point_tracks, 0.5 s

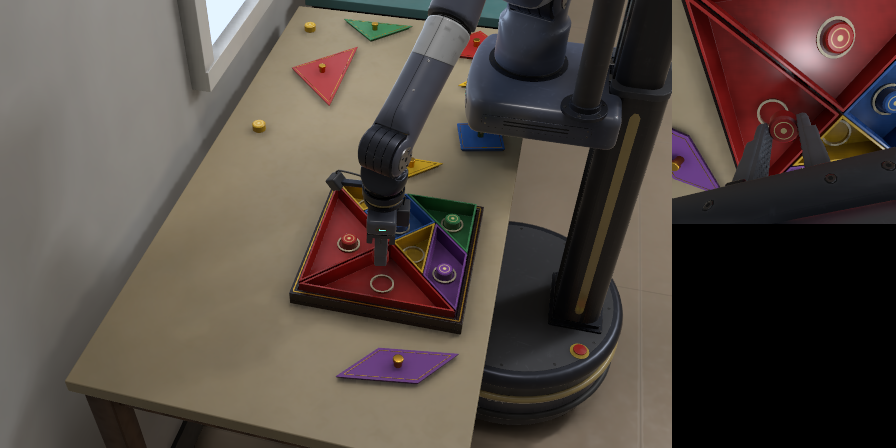R 79 48 1395, 1 72 69, 9 -69 72, 29. Base. Camera 1075, -2 -73 -68
0: (382.1, 199.5, 1.312)
1: (379.3, 260.6, 1.378)
2: (380.7, 240.6, 1.413)
base: (0.000, 0.000, 0.000)

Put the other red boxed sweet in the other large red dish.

0: (385.6, 209.4, 1.304)
1: (382.6, 270.3, 1.370)
2: (383.9, 250.8, 1.404)
